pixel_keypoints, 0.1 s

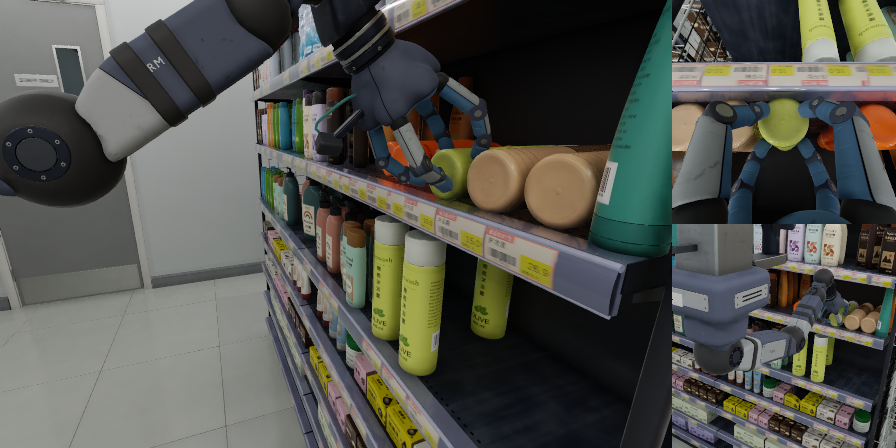R 129 -72 413, 62 66 43, 25 -68 69, 55, tips 0 -33 147, 33 0 147, -1 38 148, -38 2 148. Base. Camera 1252, -1 -96 -28

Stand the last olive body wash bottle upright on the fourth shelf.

R527297482584443498588400473t500500499i500500500m502490498r512497497 B500500500
